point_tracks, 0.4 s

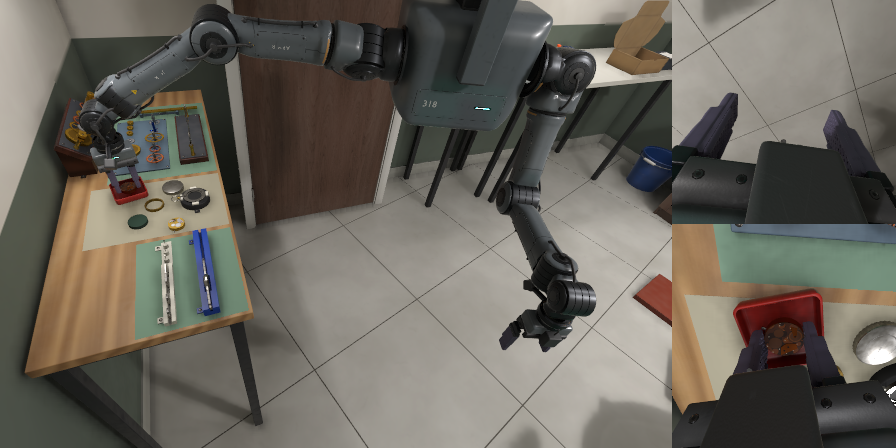R -594 -112 1006, -8 70 71, 82 -36 45, 40. L 472 300 886, -9 70 71, -100 -7 -5, 94. Camera 1566, 9 -70 -71
0: (110.6, 147.7, 0.921)
1: (114.5, 186.9, 0.993)
2: (137.5, 180.4, 1.019)
10: (548.1, 318.5, 0.801)
11: (501.4, 341.7, 0.883)
12: (545.4, 344.1, 0.889)

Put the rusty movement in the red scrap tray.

0: (111.6, 150.5, 0.927)
1: (112.4, 190.0, 0.996)
2: (141.0, 182.0, 1.029)
10: (548.0, 318.5, 0.801)
11: (501.3, 341.8, 0.883)
12: (545.3, 344.1, 0.889)
